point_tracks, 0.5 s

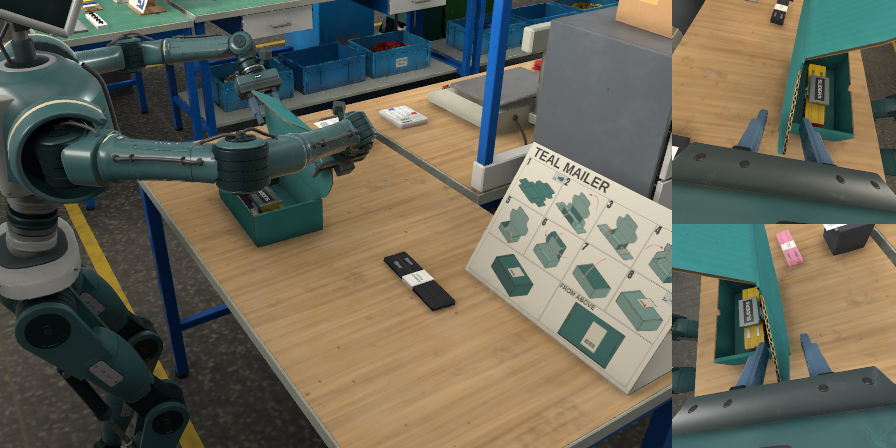R -23 -122 1472, -30 27 91, 89 -27 37, 45. L -165 -270 1703, 37 92 -16, -89 30 -35, 45. Base. Camera 849, -1 -85 -53
0: (341.7, 147.3, 1.362)
1: (311.4, 171.2, 1.460)
2: (337.8, 164.2, 1.484)
10: (253.5, 75.2, 1.722)
11: (258.1, 119.9, 1.691)
12: (281.7, 113.7, 1.714)
base: (0.000, 0.000, 0.000)

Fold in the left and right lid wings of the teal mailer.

0: (341.9, 147.5, 1.362)
1: (319.7, 169.2, 1.467)
2: (329.8, 166.5, 1.476)
10: (253.3, 75.0, 1.722)
11: (265.2, 117.8, 1.699)
12: (274.4, 115.4, 1.708)
